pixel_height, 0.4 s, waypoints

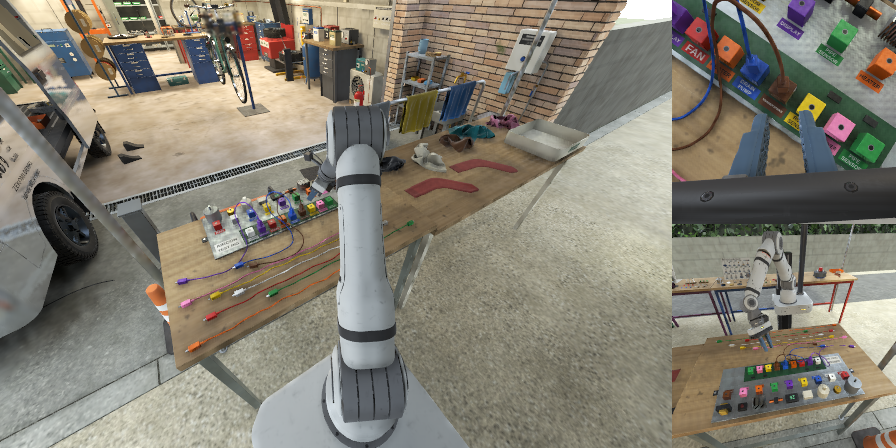R -94 578 758, -47 86 21, 32 -6 95, 24. Base. Camera 708, 0 70 72, 100 0 0

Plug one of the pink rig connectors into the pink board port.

R314187173503485466500 B500500500
